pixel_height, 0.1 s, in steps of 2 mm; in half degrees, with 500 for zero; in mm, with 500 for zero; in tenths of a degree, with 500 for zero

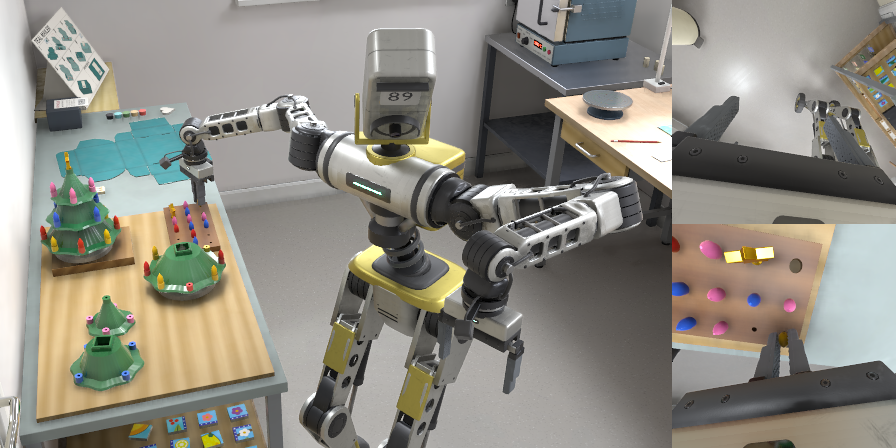R -384 1091 1963, 0 100 0, -62 0 79, 12. L 222 837 962, 0 100 0, -74 0 67, 110. Base. Camera 1942, 0 51 86, 100 0 0

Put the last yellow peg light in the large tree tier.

R198193439500500500488 L475366553
